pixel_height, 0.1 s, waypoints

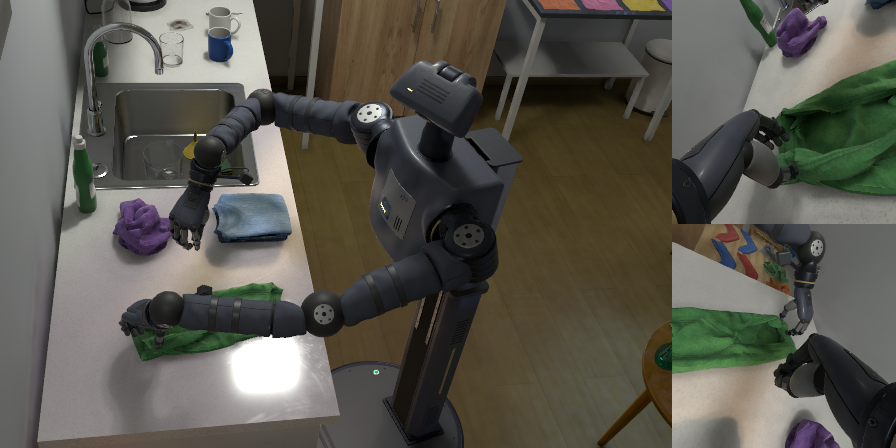R -188 1302 1349, 0 100 -1, -34 -1 -94, 0, tips 14 40 125, 21 49 125, 4 52 125, -13 52 122, -27 53 110. L -261 1401 1146, 0 100 1, 65 1 -76, 37, tips 15 -20 124, 21 -72 125, 4 -72 125, -12 -73 122, -28 -74 109. Base. Camera 1434, 7 66 74, 99 -11 0

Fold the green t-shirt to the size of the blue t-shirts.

R194243131t501504499i500501499m500499499r500500500l500501500 L150333038500499499501t500500500i500499500m500499500r500498500l500498500 B500500500
